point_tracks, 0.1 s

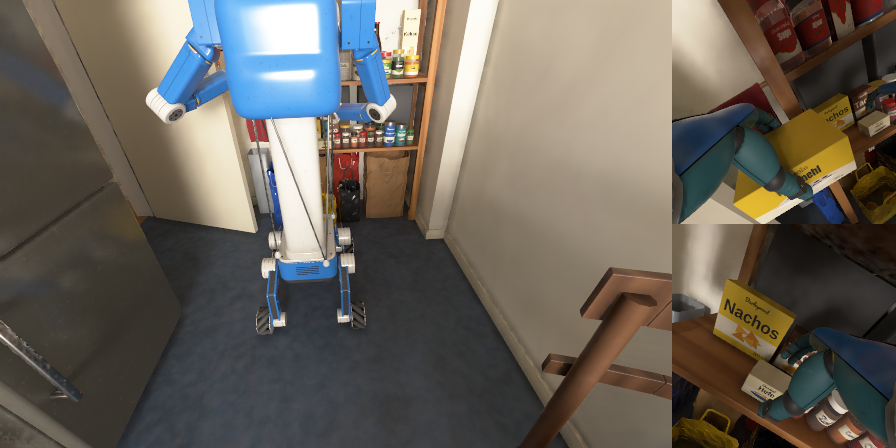R -64 -520 1619, -24 66 71, -5 -74 67, 74, tips 15 2 124, 21 92 125, 4 92 125. L -366 -588 1390, 28 63 72, 6 74 -67, 88, tips 15 5 124, 21 -101 125, 3 -96 125. Base. Camera 1103, -3 -83 -56
0: (328.7, 113.6, 1.533)
1: (324.2, 137.4, 1.587)
2: (323.8, 128.8, 1.650)
3: (0.015, 0.002, 0.124)
4: (0.021, 0.092, 0.125)
5: (0.004, 0.092, 0.125)
10: (249.1, 80.4, 1.304)
11: (260.0, 109.6, 1.354)
12: (262.6, 99.7, 1.427)
13: (0.015, 0.005, 0.124)
14: (0.021, -0.101, 0.125)
15: (0.003, -0.096, 0.125)
base: (0.000, 0.000, 0.000)

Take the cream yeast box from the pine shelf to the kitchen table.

0: (329.0, 116.9, 1.566)
1: (324.6, 140.2, 1.620)
2: (324.3, 131.6, 1.684)
10: (249.1, 80.0, 1.303)
11: (260.1, 108.6, 1.358)
12: (262.4, 100.0, 1.421)
13: (0.017, -0.032, 0.124)
14: (0.020, -0.080, 0.128)
15: (0.004, -0.086, 0.125)
